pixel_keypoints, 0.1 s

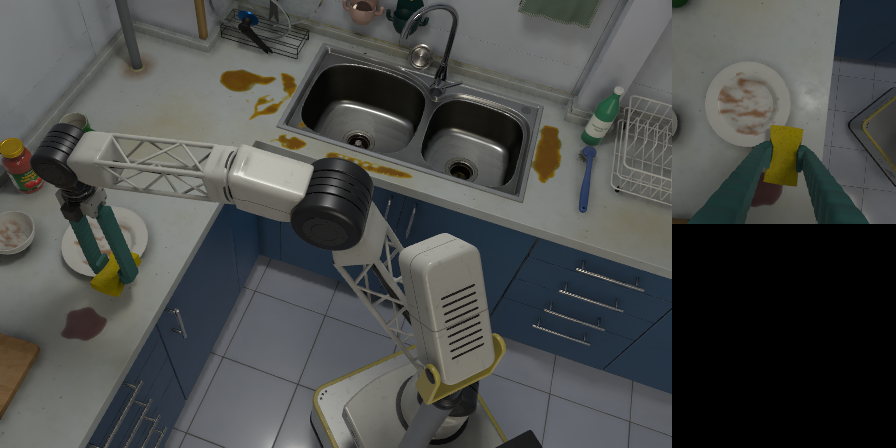R -534 105 1498, -7 57 82, 95 30 -13, 47. Camera 2258, 7 -56 -82

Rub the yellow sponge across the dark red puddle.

R259547487261581487284592488
